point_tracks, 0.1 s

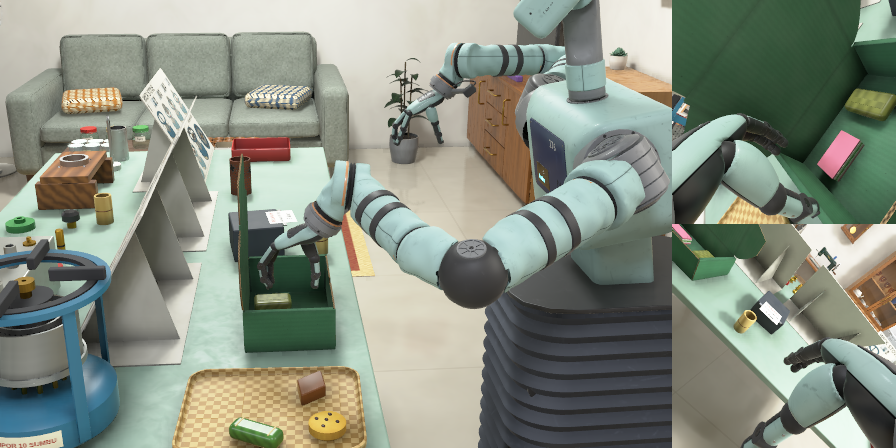R 188 -190 1816, 1 94 35, -100 3 -7, 81, tips 13 -10 103, 18 89 104, 3 90 105. L -73 96 1347, -1 94 35, 99 5 -11, 62, tips 13 -2 105, 18 -77 105, 3 -77 106. Base. Camera 1468, 0 -94 -35
0: (419.4, 86.7, 1.774)
1: (439.7, 138.8, 1.820)
2: (395.8, 139.9, 1.813)
3: (0.013, -0.010, 0.103)
4: (0.018, 0.089, 0.104)
5: (0.003, 0.090, 0.105)
10: (290.4, 213.0, 1.305)
11: (315.6, 281.4, 1.342)
12: (267.4, 278.6, 1.352)
13: (0.013, -0.002, 0.105)
14: (0.018, -0.077, 0.105)
15: (0.003, -0.077, 0.106)
base: (0.000, 0.000, 0.000)

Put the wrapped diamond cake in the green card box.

0: (419.7, 86.5, 1.773)
1: (440.0, 138.6, 1.818)
2: (396.0, 139.7, 1.811)
10: (306.6, 217.9, 1.261)
11: (331.8, 290.8, 1.290)
12: (284.4, 283.2, 1.317)
13: (0.013, -0.001, 0.105)
14: (0.018, -0.078, 0.105)
15: (0.003, -0.078, 0.105)
